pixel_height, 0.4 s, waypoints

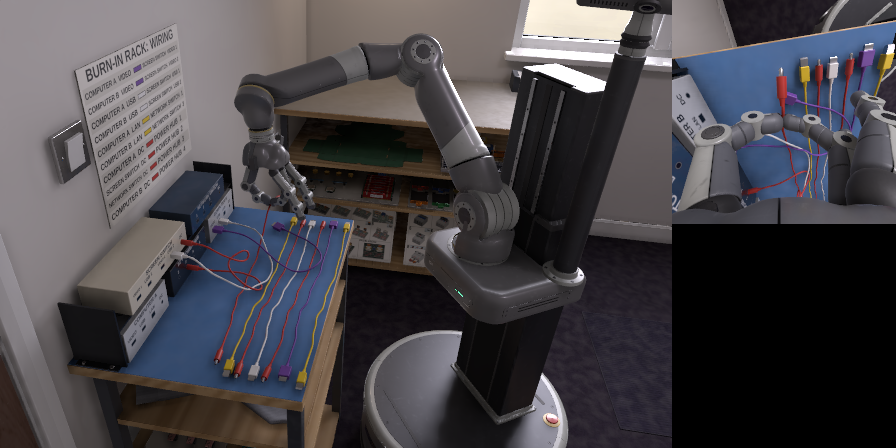R -145 681 1198, 10 99 -4, 93 -11 -36, 0, tips 0 -13 158, 30 95 176, 0 7 161, -30 94 176. Base. Camera 756, 1 52 85, 100 -3 0

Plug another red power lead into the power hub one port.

R284207038499501497500t500505497i500500500m500490494r500501500 B500500500
